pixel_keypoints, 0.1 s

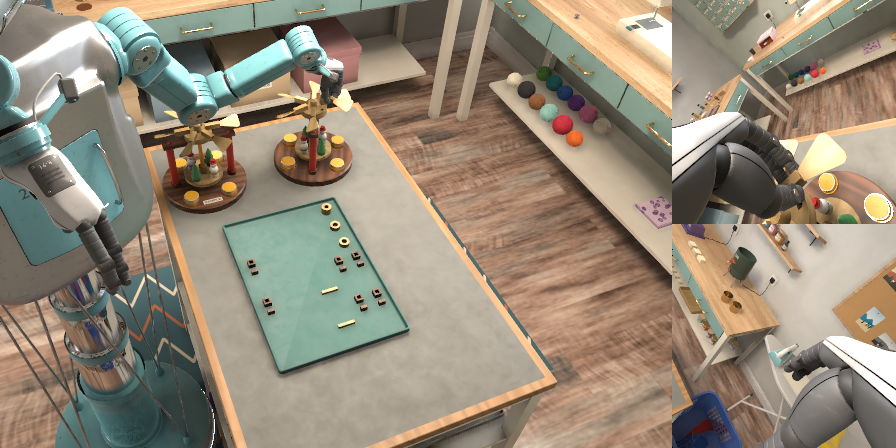R -292 33 766, -4 69 73, 71 54 -46, 96, tips 15 -12 123, 21 106 124, 4 106 125. L -16 -326 1641, -4 68 73, -51 62 -60, 8, tips 15 -35 124, 24 -58 125, 6 -57 125. Base. Camera 1208, 4 -68 -73

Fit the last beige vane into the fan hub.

R231429500 L494250502490313503495307500t500493498i499502499m500505498 B500500500
